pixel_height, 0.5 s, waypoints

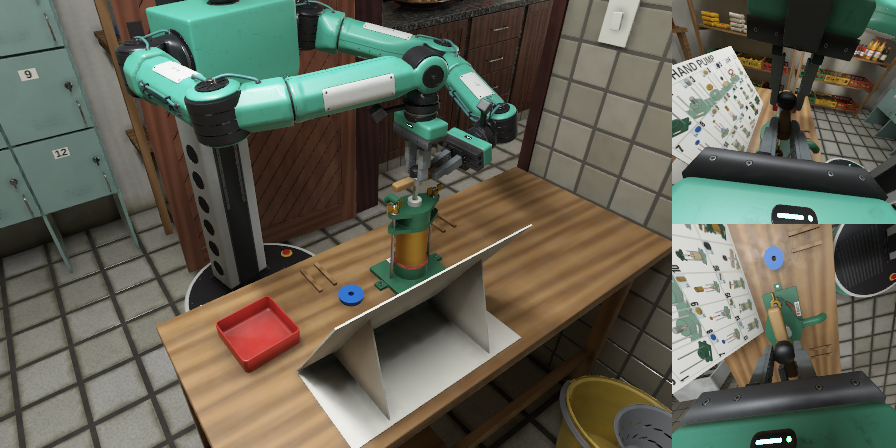R 151 487 851, 1 100 0, -50 0 87, 29. L 191 506 878, -80 26 -54, -56 0 83, 17. Base. Camera 768, -2 59 81, 100 3 0

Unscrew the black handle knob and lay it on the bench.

R416170280500463500491 L432171261499500500492 B500500500
